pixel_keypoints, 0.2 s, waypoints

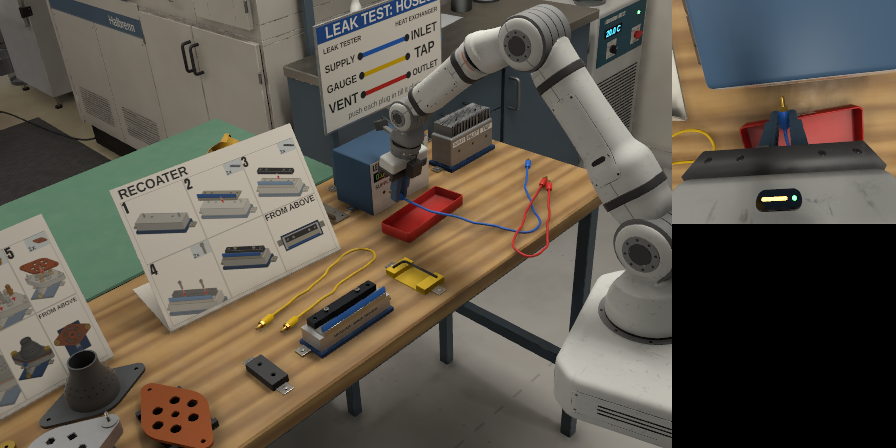R 146 -70 1739, -5 75 66, 75 -41 52, 14. Base. Camera 920, -9 -85 -52

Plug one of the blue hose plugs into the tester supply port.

R566394502557459504563455500 B500500500
